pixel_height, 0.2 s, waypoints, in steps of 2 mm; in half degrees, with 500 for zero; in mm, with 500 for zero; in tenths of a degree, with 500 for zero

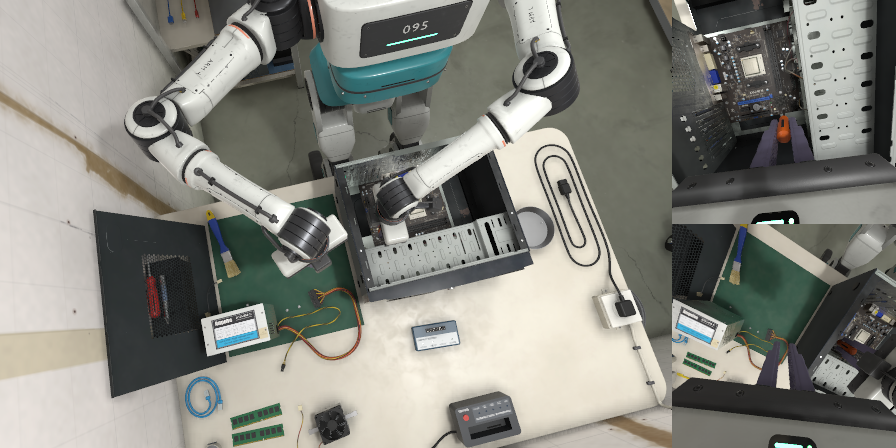R -51 819 115, 0 100 0, 83 0 56, 16. L 107 948 207, 0 100 0, 20 0 -98, 20. Base. Camera 1802, -1 97 22, 100 1 0

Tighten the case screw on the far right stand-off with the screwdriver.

R314257491500500500500 L382227427500499500480 B500500500
